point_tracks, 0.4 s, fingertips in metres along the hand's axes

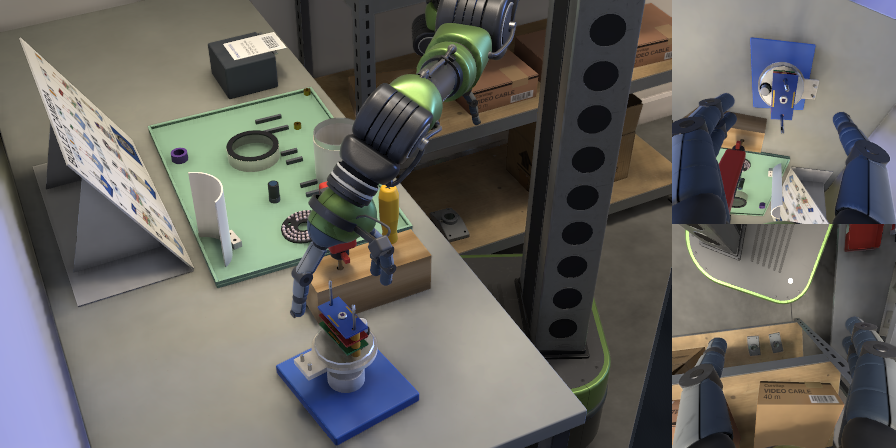R 264 -234 2238, -2 86 51, -92 19 -35, 126, tips 0 -75 146, 12 74 147, -12 74 147. L 7 81 1242, 0 79 61, -84 33 -43, 111, tips 0 66 147, 12 -62 148, -12 -62 148. Base. Camera 1902, -4 -77 -63
0: (452.0, 74.4, 2.178)
1: (475.1, 118.1, 2.264)
2: (420.2, 127.5, 2.213)
3 thumb: (0.000, -0.075, 0.146)
4 index: (0.012, 0.074, 0.147)
5 middle: (-0.012, 0.074, 0.147)
10: (341.0, 211.8, 1.168)
11: (297.4, 304.1, 1.214)
12: (382.1, 267.9, 1.269)
13 thumb: (0.000, 0.066, 0.147)
14 index: (0.012, -0.062, 0.148)
15 middle: (-0.012, -0.062, 0.148)
base: (0.000, 0.000, 0.000)

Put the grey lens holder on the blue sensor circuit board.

0: (452.0, 74.5, 2.177)
1: (475.0, 118.1, 2.264)
2: (420.2, 127.5, 2.213)
10: (341.1, 211.7, 1.168)
11: (292.2, 306.2, 1.210)
12: (386.9, 265.8, 1.273)
13 thumb: (0.000, 0.074, 0.146)
14 index: (0.012, -0.074, 0.146)
15 middle: (-0.012, -0.074, 0.146)
